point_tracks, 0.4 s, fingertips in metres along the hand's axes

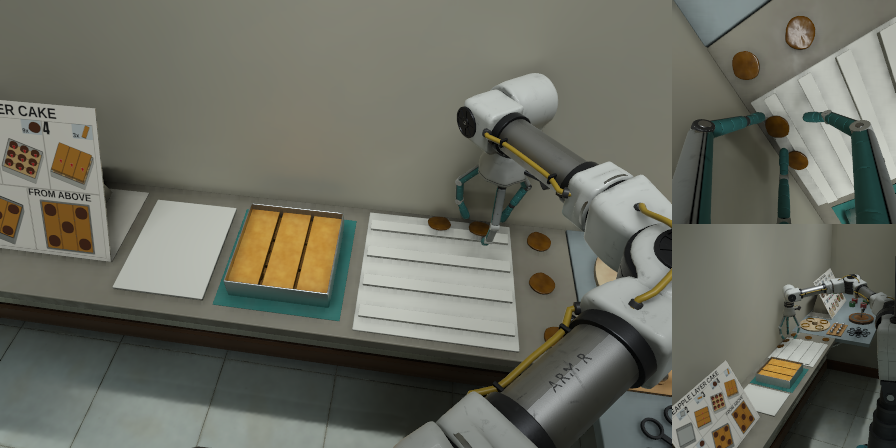R 292 -1 983, 3 62 78, -93 30 -20, 66, tips 0 -40 200, 34 20 199, -34 20 200. Base. Camera 1610, -2 -64 -77
0: (497.3, 180.6, 0.890)
1: (502.6, 216.2, 0.992)
2: (464.3, 229.3, 0.975)
3 thumb: (0.000, -0.040, 0.200)
4 index: (0.034, 0.020, 0.199)
5 middle: (-0.034, 0.020, 0.200)
base: (0.000, 0.000, 0.000)

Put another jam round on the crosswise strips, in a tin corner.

0: (493.4, 192.6, 0.914)
1: (499.1, 226.2, 1.016)
2: (461.5, 239.2, 0.999)
4 index: (0.034, 0.020, 0.200)
